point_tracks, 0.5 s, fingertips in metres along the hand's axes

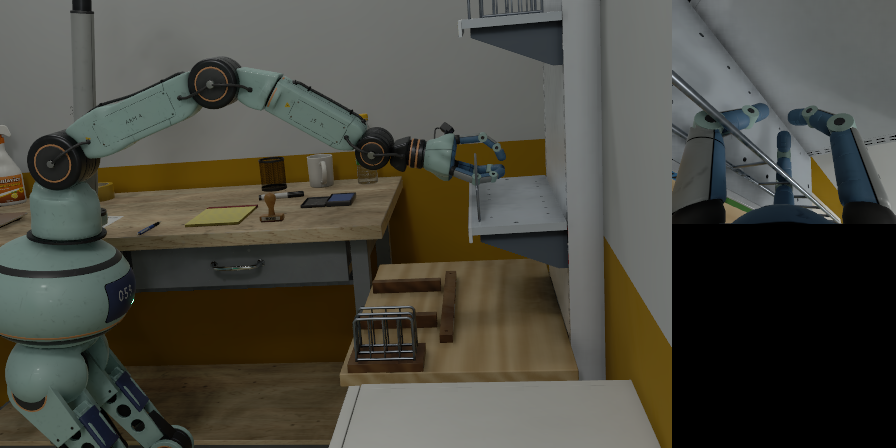R 325 -119 1646, 98 14 -15, -11 -25 -96, 27, tips 0 -28 144, 12 7 142, -20 12 144. Base. Camera 1337, -9 -97 -23
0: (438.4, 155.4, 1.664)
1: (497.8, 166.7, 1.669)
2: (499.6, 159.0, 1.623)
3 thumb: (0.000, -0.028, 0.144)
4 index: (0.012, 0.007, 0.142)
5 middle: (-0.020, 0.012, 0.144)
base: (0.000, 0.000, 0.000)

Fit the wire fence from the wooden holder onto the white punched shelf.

0: (438.8, 159.9, 1.666)
1: (498.4, 170.1, 1.664)
2: (499.7, 164.9, 1.633)
3 thumb: (0.000, -0.024, 0.143)
5 middle: (-0.016, 0.006, 0.142)
